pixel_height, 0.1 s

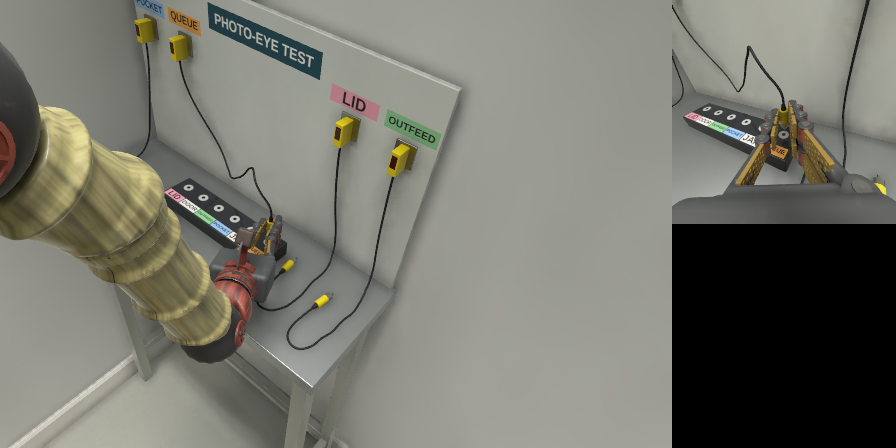R -51 574 591, 17 23 96, 99 1 -17, 14. Camera 663, 9 68 73, 99 -13 0

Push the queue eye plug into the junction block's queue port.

R267228087500500500486
